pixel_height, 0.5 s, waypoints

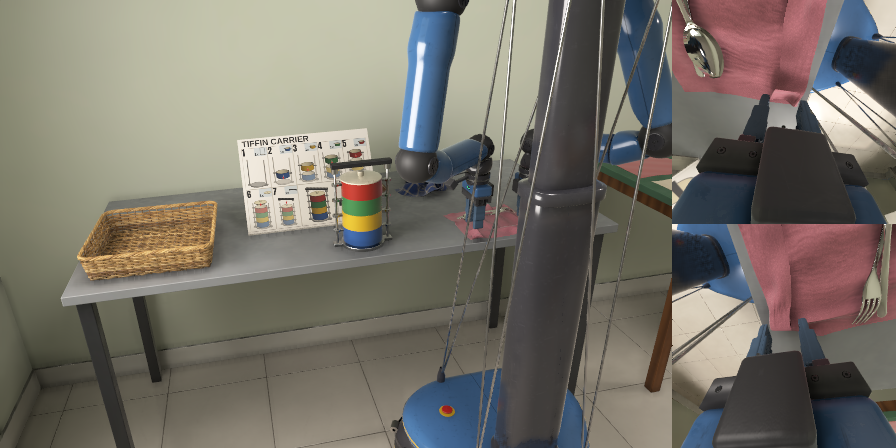R 541 665 1468, 0 100 0, -20 0 98, 40. L 380 665 1438, 0 100 0, 20 0 -98, 40. Base. Camera 715, -2 42 91, 100 4 0

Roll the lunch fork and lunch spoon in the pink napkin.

R523221025500500500504 L472228025500500500504 B500500500
